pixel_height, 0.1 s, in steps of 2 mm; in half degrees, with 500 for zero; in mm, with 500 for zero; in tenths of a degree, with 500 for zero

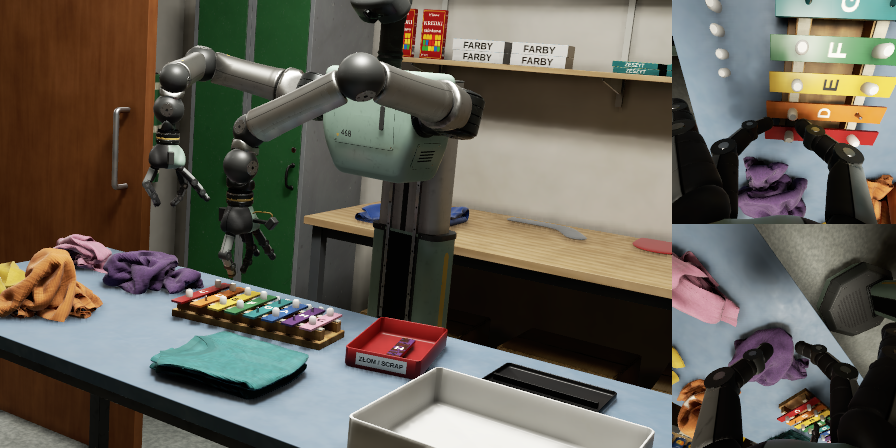R -409 395 2173, 0 100 0, 93 0 37, 24, tips 0 -22 145, 23 102 129, 0 20 147, -23 102 129. L -184 482 1872, 2 100 4, -51 5 -86, 25, tips 0 22 145, 23 -101 130, 0 -20 147, -23 -101 130. Base. Camera 1380, 1 19 98, 100 -8 0

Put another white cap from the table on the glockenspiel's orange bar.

R165199493500500500501t500499500i500500500m500501501r500500500 L253263451500518500501t500500500i500498499m500500500r500498498 B500500500
